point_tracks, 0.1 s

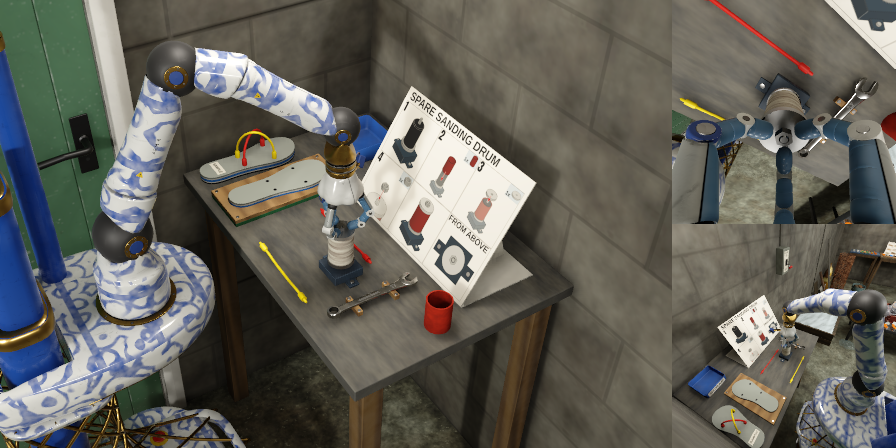R 10 10 1749, 0 77 64, 56 53 -63, 26, tips 0 -21 133, 18 10 133, -19 11 132. Base. Camera 1248, 0 -77 -64
0: (339.8, 181.5, 1.672)
1: (333.6, 221.9, 1.764)
2: (346.3, 233.8, 1.735)
3: (0.000, -0.021, 0.133)
4: (0.018, 0.010, 0.133)
5: (-0.019, 0.011, 0.132)
base: (0.000, 0.000, 0.000)

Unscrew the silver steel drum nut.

0: (339.8, 181.5, 1.673)
1: (338.4, 220.8, 1.767)
2: (341.5, 235.1, 1.732)
